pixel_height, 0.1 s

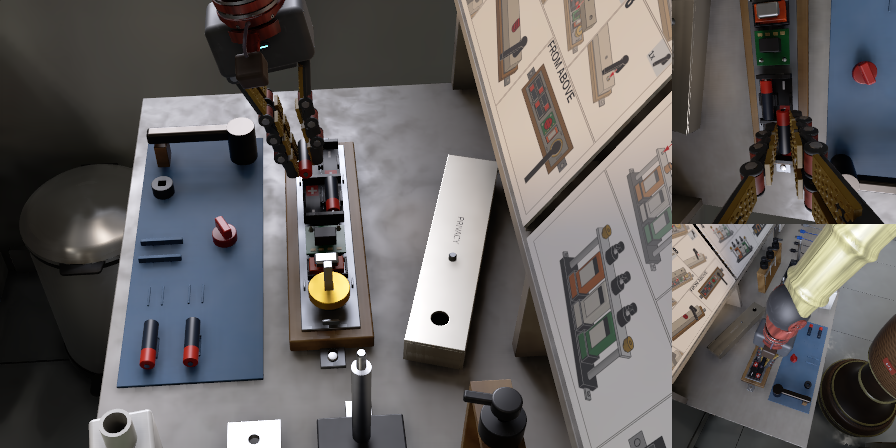R -49 637 723, 21 98 1, -98 21 -6, 13. Camera 707, -1 72 69, 100 2 0

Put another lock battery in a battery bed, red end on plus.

R321136063501500498494
